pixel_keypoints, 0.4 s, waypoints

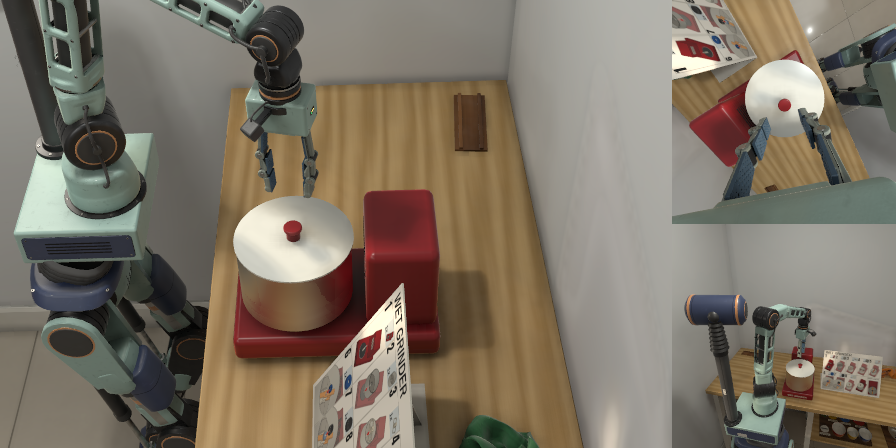R -76 -70 1661, 4 71 70, -97 -15 21, 52. Base. Camera 1453, -3 -71 -71

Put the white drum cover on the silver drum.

R447340495474432496430422496 B500500500
